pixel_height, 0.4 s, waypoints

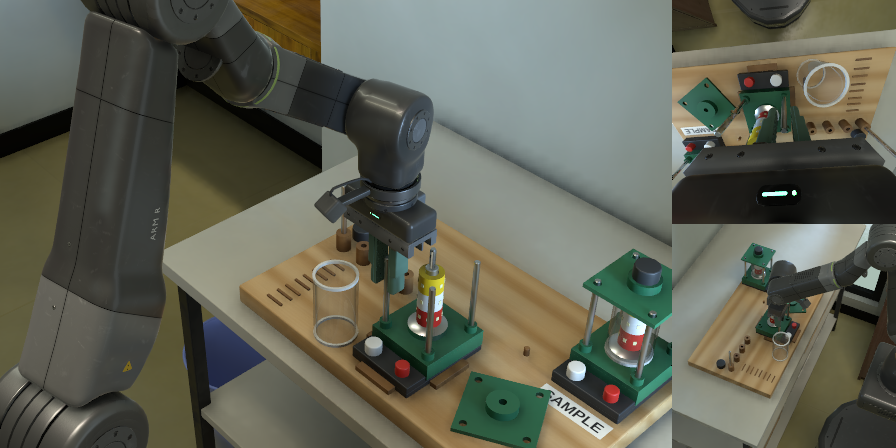R 63 805 980, 1 100 1, -67 0 75, 19. Base. Camera 946, 0 59 80, 100 0 0

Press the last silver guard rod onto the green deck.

R387270151500500500501 B500500500
